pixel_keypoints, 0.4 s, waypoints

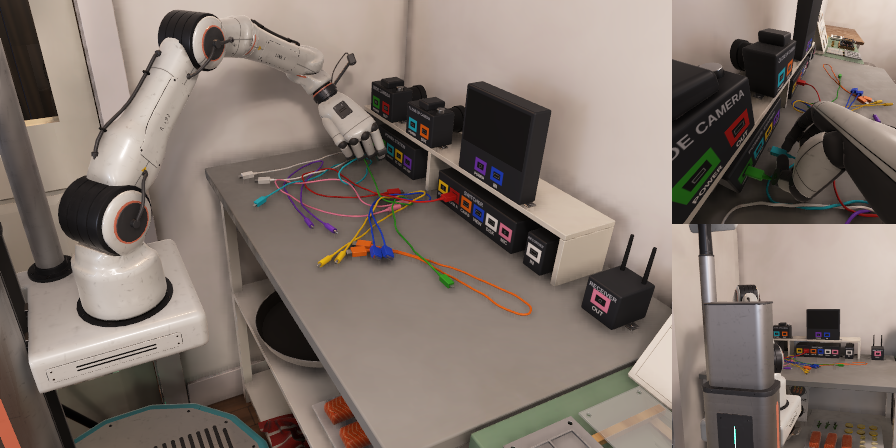R 101 -178 1513, 38 63 67, 47 50 -73, 0, tips 26 52 154, 26 81 157, 9 64 89, -14 61 79, -32 59 72. Base. Camera 1504, -1 -86 -51

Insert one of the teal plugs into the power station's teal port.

R526342506539392505543397505t505528484i506472480m500500501r500500500l500500500 B500499500
